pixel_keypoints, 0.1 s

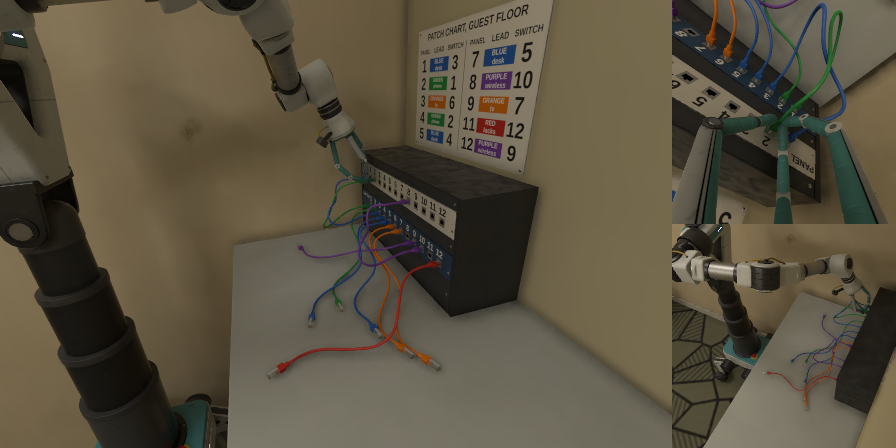R 80 -130 915, 44 74 51, -42 -34 84, 6, tips 0 -18 197, 5 0 200, -4 1 200. Base. Camera 1262, -6 -92 -40

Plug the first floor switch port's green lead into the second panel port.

R509377498530433494524429503t500489500i501503500m499502500 B500500500
